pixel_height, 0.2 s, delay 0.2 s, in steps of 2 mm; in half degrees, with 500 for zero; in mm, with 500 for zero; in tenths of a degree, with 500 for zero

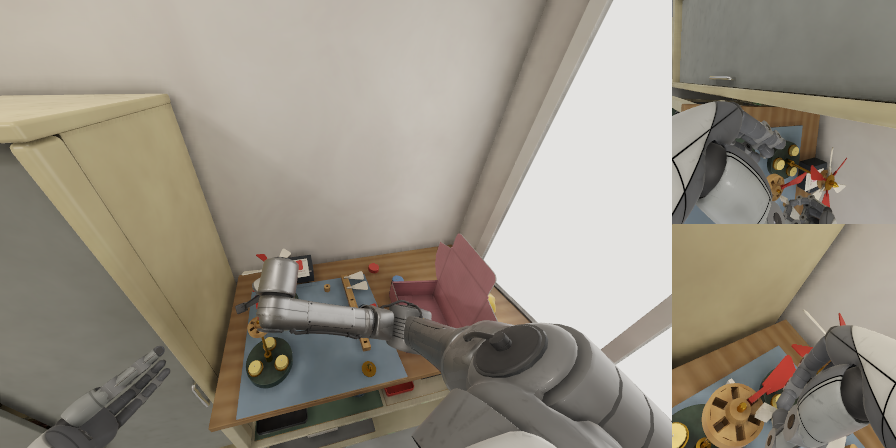R -197 569 396, -1 100 -7, -57 5 82, 0, tips 18 43 122, 19 59 124, 7 49 68, -11 47 60. L -320 414 193, 41 1 91, 50 -84 -22, 104, tips 9 10 133, 25 -112 135, 6 -113 135, -11 -113 131. Base. Camera 1627, 0 56 83, 100 0 0

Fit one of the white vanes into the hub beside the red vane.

R267313522496497504500t500508497i501492496m500500500r500500500 L151358606500500500500 B500500500
